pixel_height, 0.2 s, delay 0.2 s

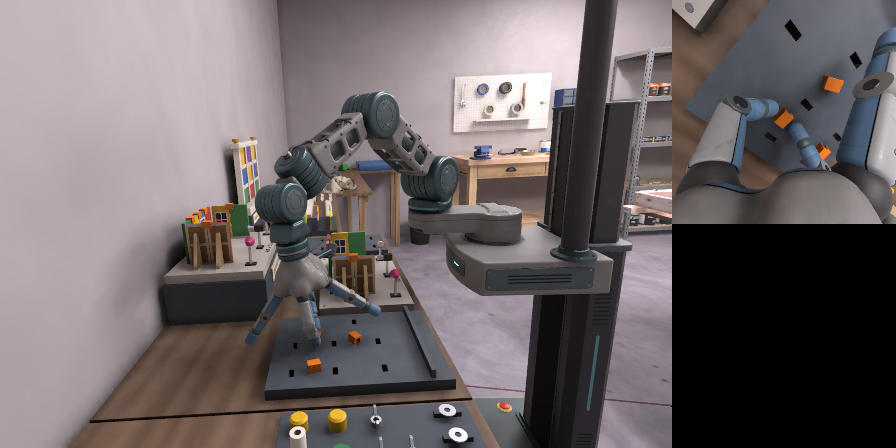R -59 381 667, 17 99 1, 6 0 -100, 28, tips 0 -23 157, 124 0 139, 0 24 157, -124 0 138. Base. Camera 402, -1 24 97, 100 5 0

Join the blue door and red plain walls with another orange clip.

R314331018500500500488t500507500i500500499m500494500r500500500
